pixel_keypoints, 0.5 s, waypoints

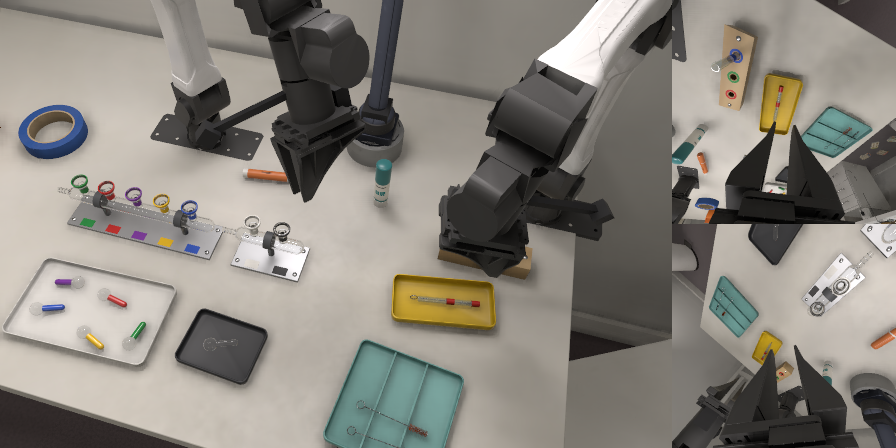R -46 -45 759, 21 80 57, -52 -40 76, 26. L 208 52 759, -16 59 79, -10 79 -61, 22. Camera 776, 0 -58 -81

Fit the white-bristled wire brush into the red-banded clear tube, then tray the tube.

R440322500 L697472502
